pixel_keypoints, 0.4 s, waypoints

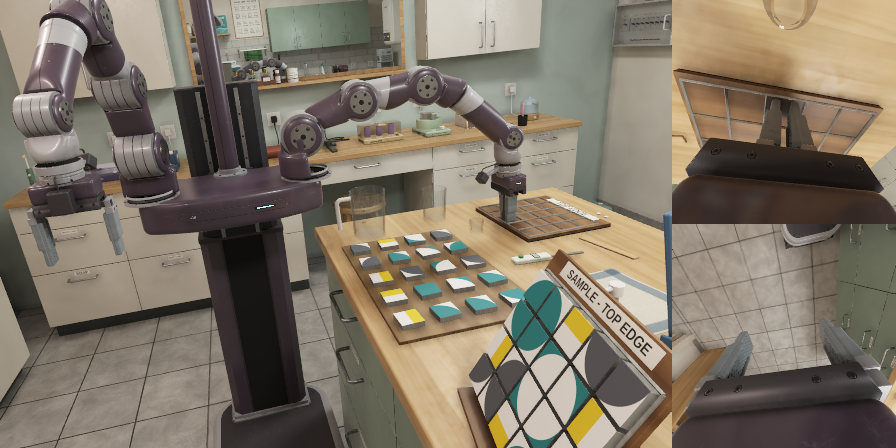R -416 45 789, 9 93 36, 97 -16 18, 94. L 479 -22 1321, 13 92 36, -23 -33 92, 13. Base. Camera 515, -9 -93 -35

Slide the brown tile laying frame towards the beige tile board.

R229436500 L667428500 B500500500
